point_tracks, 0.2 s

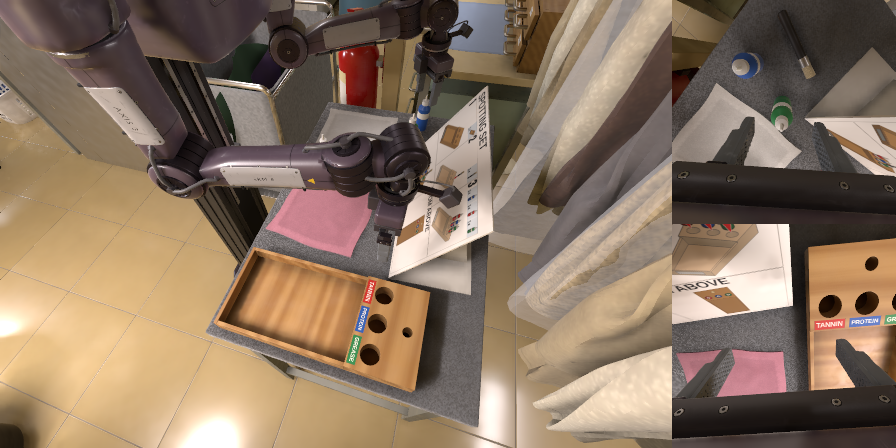R 108 14 614, 6 56 83, -30 80 -52, 110. L 254 -365 858, 7 55 83, 35 77 -54, 62. Base. Camera 701, -6 -56 -83
0: (395.0, 191.4, 0.514)
1: (395.2, 205.1, 0.647)
2: (381.4, 257.6, 0.580)
10: (433.7, 49.5, 0.758)
11: (433.0, 101.2, 0.836)
12: (418.1, 85.5, 0.880)
base: (0.000, 0.000, 0.000)

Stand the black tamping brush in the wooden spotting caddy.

0: (395.3, 191.3, 0.515)
1: (395.5, 205.0, 0.648)
2: (381.7, 257.5, 0.580)
10: (445.9, 50.4, 0.773)
11: (445.0, 99.1, 0.855)
12: (428.4, 87.3, 0.891)
